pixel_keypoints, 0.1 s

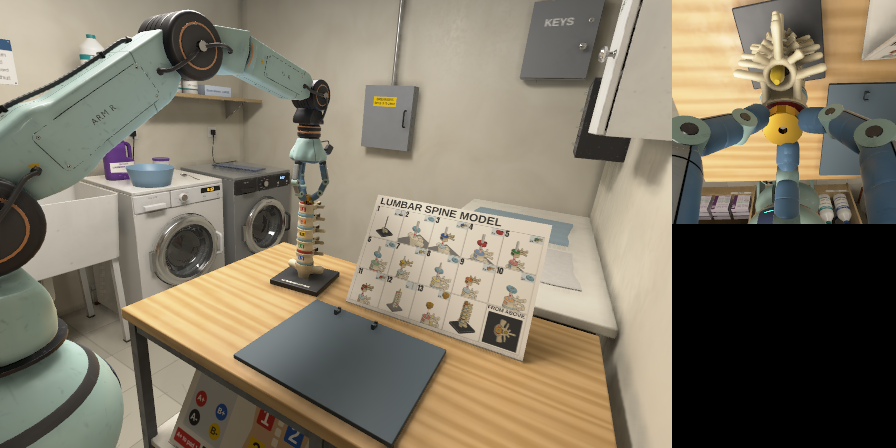R -78 -77 954, -6 95 30, 43 30 -85, 22, tips 0 -20 146, 15 11 146, -13 11 146. Base. Camera 1314, 6 -95 -30

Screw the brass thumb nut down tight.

R472387500468454493472457507t500508497i493496497m506491496
